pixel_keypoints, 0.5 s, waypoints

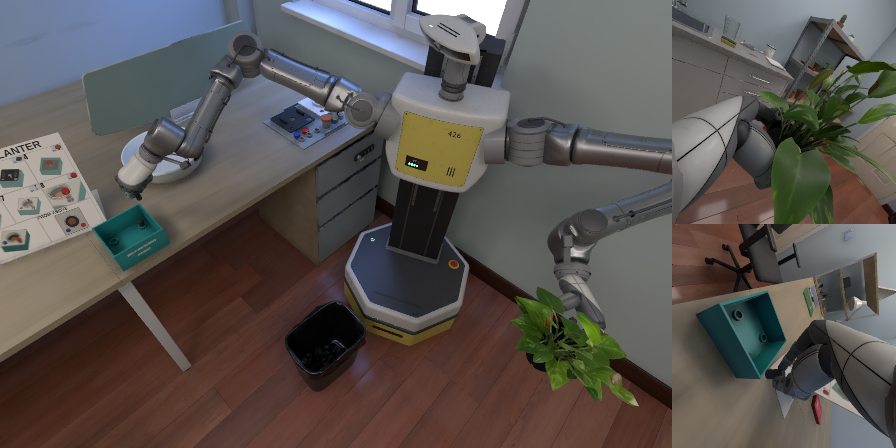R -602 -95 1144, -44 34 83, -55 63 -55, 3, tips 16 36 134, 17 62 135, 7 48 68, -11 46 60. L 419 234 731, -71 70 -5, -62 -59 51, 71, tips 12 -8 134, 25 -99 137, 8 -92 135, -11 -47 60. Base. Camera 1681, 1 -66 -75

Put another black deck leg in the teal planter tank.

R283446490277481469274486471t501515495i502487495m500500501r500499500 L757613500697658495734702505t497484499i500500500m500514498r500500500 B500500500
